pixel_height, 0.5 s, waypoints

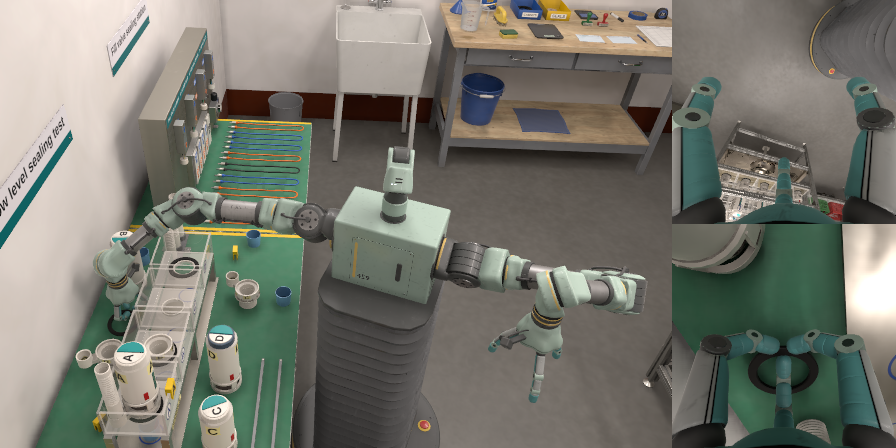R -581 1431 1296, 4 99 14, 71 7 -70, 13, tips 0 -14 132, 12 6 132, -14 7 133. L 470 1057 835, 0 100 0, -81 0 58, 142, tips 0 82 147, 71 -41 147, -71 -41 147. Base. Camera 1447, 3 63 78, 100 -5 0

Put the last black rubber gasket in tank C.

R128283143501498500487t500503498i496500498m506497497 L527364390500500500500
